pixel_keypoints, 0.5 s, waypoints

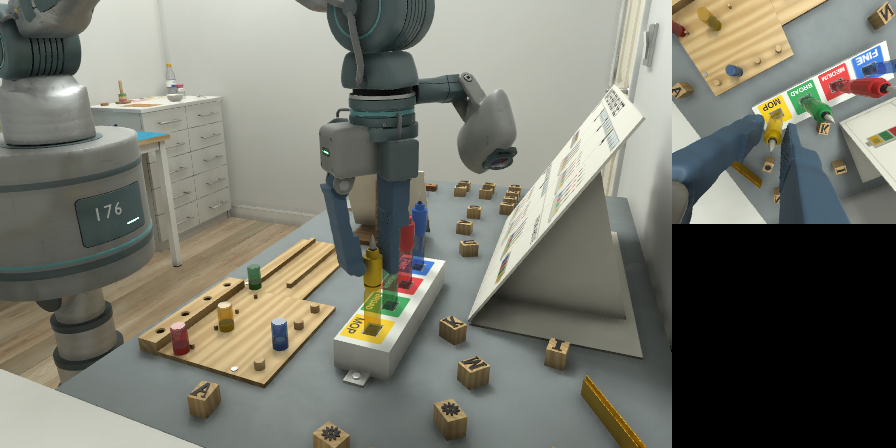R 51 38 528, 4 94 35, 93 -16 33, 26. Base. Camera 336, -2 -94 -34

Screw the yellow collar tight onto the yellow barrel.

R536386516536560491536534541 B500500500
